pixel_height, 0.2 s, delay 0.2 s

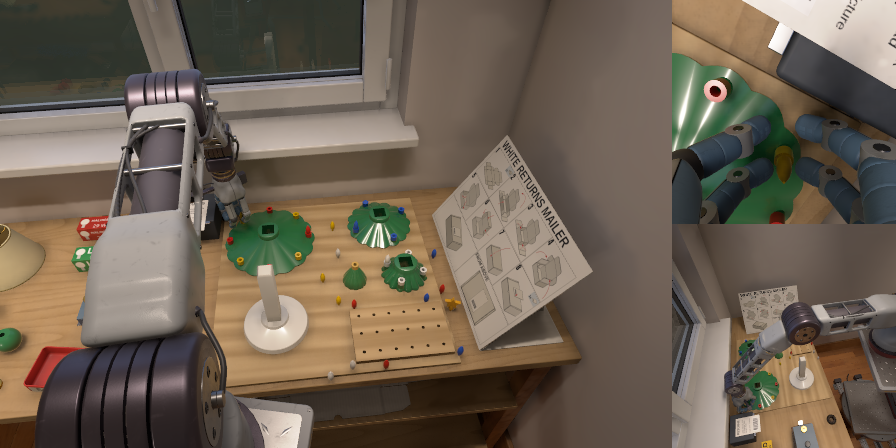R -290 858 845, 0 100 0, -57 0 82, 17, tips 18 -17 146, 18 16 146, -18 16 147, -18 -17 146. Base. Camera 908, -1 73 69, 100 2 0

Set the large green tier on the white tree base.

R237211074511494486509t500495500i500505500m500505500r500495500 B500500500
